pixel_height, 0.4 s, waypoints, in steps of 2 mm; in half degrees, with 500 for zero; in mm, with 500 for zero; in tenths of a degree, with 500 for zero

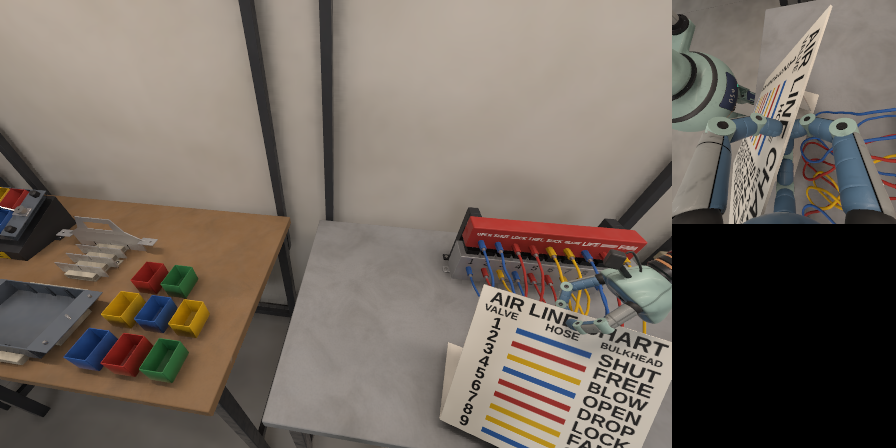R 417 460 255, -68 73 -9, 43 50 75, 0, tips 0 -10 133, 7 4 132, -4 4 132. Base. Camera 1566, 0 66 75, 100 0 0

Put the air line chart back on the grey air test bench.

R563314551500500500514t500519483i478487477m521485475 B500500500
